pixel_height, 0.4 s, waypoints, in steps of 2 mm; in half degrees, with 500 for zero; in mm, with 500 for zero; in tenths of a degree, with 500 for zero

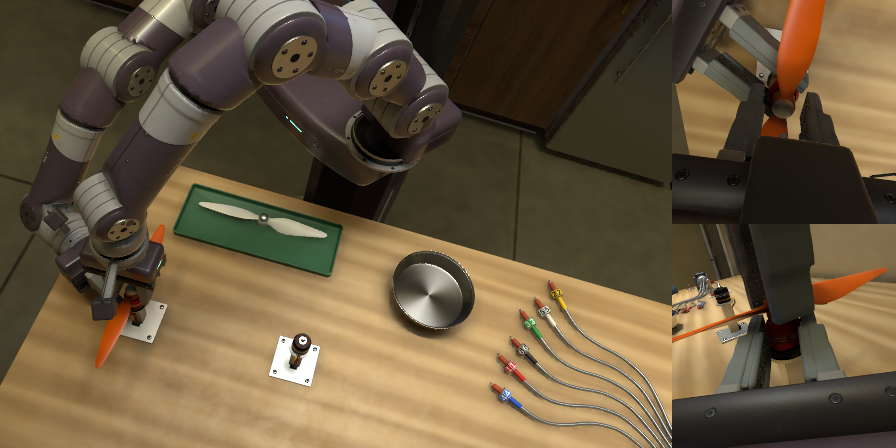R -151 859 369, 73 -13 -67, -67 1 -74, 28. L -149 829 368, 0 100 0, 97 0 -22, 34. Base. Camera 1795, 15 84 52, 98 -18 0

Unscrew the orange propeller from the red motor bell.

R132296468500500500472 L131288483500500500466 B500500500
